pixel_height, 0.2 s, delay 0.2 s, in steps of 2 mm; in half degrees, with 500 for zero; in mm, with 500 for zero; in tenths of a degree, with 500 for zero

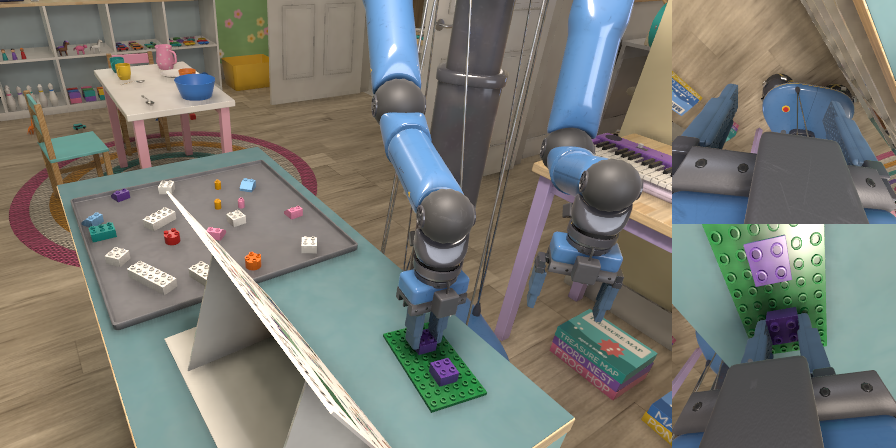R 165 562 570, 0 100 -1, -93 0 -36, 30. L 404 528 617, 0 100 0, -96 0 29, 94. Base. Camera 1394, 2 53 85, 100 -4 0

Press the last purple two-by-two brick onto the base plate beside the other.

R422338411500500500470 L564304433500500500500
